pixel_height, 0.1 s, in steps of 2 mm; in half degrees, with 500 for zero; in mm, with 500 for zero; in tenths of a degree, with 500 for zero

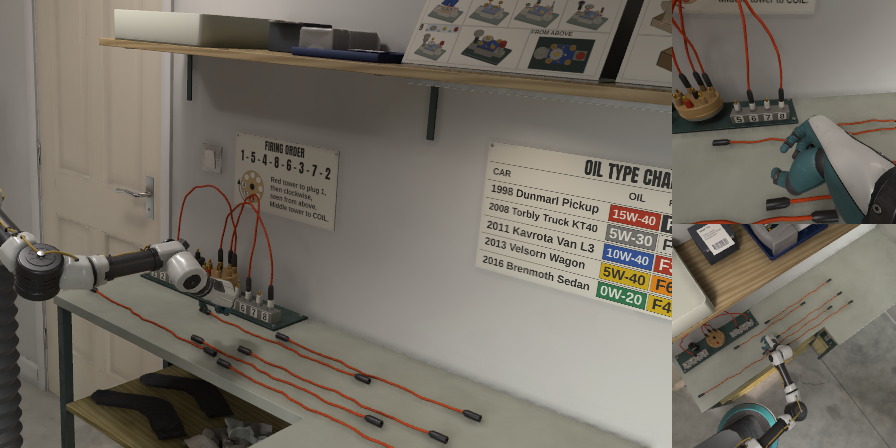R -272 705 1805, -24 81 54, 90 -3 44, 14, tips 15 26 124, 15 67 125, 7 43 74, -10 40 66, -21 39 59. Base. Camera 1595, 2 25 97, 100 -6 0

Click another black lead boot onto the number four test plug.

R204309445499480502500t500500500i500500500m500500500r500500500l500500500 B500500500
